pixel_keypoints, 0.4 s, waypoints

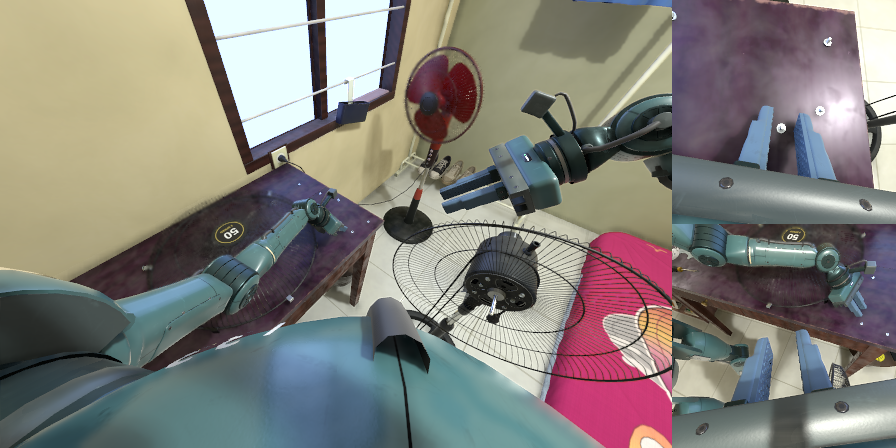R 190 -41 377, -76 31 57, 19 -74 65, 24. L 18 7 825, 51 23 83, 60 59 -53, 22. Base. Head 11 49. Camera 1394, 0 -66 -75

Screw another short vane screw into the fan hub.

R704412500 L486492510 B500500500 E500499
